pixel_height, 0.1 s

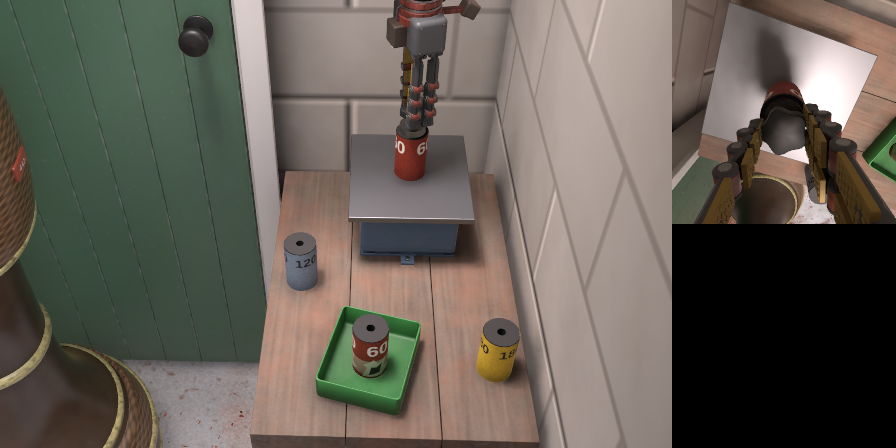R 118 714 1018, 0 100 0, 32 0 -95, 38. Camera 976, -1 69 72, 100 1 0

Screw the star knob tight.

R413107262500500499514
